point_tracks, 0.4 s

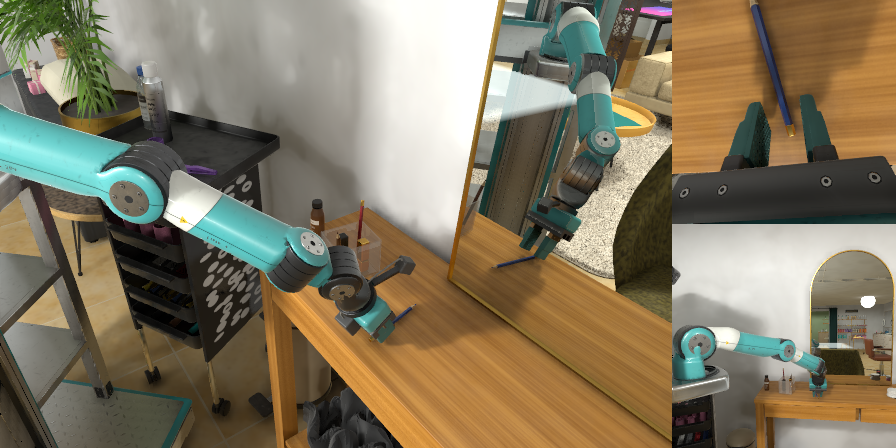R 74 182 927, 38 57 73, 62 43 -66, 31. Camera 688, 0 -84 -55
0: (352.3, 293.0, 0.839)
1: (366.6, 316.5, 0.943)
2: (385.6, 332.3, 0.910)

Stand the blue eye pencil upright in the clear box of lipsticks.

0: (353.7, 296.0, 0.844)
1: (368.0, 319.0, 0.948)
2: (386.8, 334.7, 0.915)
